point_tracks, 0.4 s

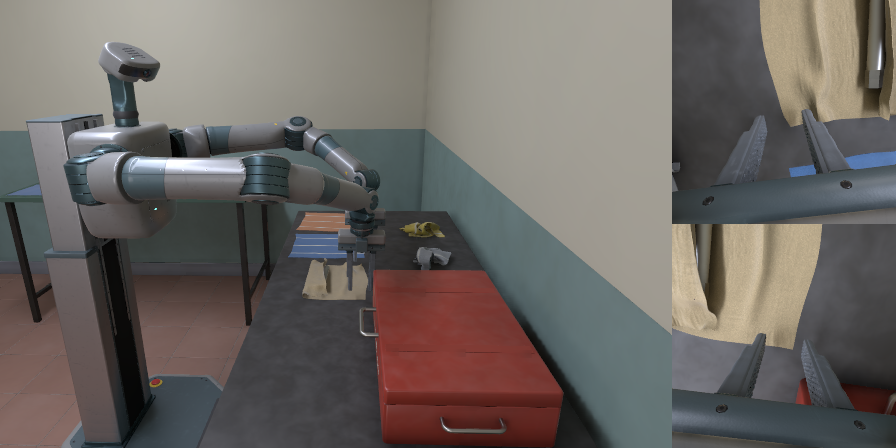R 70 177 1327, 0 94 34, 100 2 -3, 46. L 93 112 1528, -1 96 28, -100 -2 4, 46. Base. Camera 625, -1 -95 -31
0: (360.3, 246.2, 1.285)
1: (347.9, 284.3, 1.328)
2: (370.9, 284.7, 1.325)
10: (363.9, 221.9, 1.494)
11: (352.9, 256.3, 1.529)
12: (372.8, 256.8, 1.527)
base: (0.000, 0.000, 0.000)

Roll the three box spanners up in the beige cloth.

0: (359.4, 253.0, 1.294)
1: (347.9, 290.5, 1.337)
2: (369.4, 290.9, 1.335)
10: (359.4, 228.0, 1.502)
11: (349.3, 262.1, 1.537)
12: (367.7, 262.6, 1.534)
